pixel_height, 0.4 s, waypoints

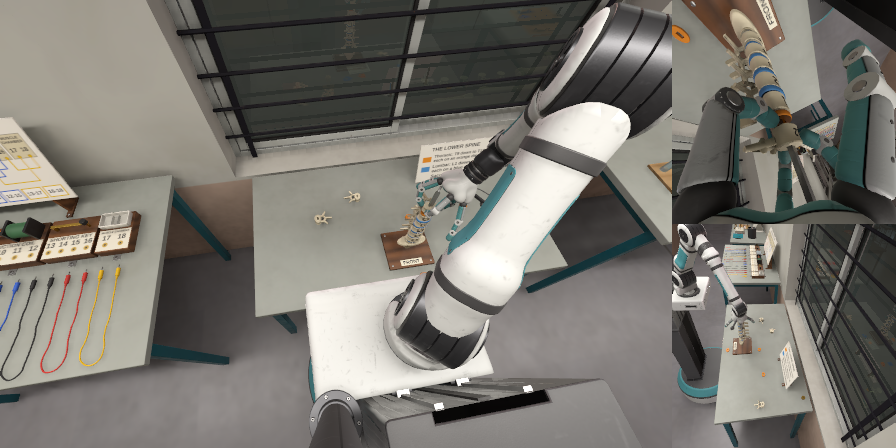R 268 695 425, -54 82 -18, -78 -57 -26, 36, tips 0 -23 130, 93 -30 143, 16 21 134, -16 24 134, -93 -30 143. Base. Camera 981, 0 88 48, 100 0 0

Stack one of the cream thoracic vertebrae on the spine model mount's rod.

R438204298500500500506t500496500i500500500m502503499r497502499l500500500 B500500500
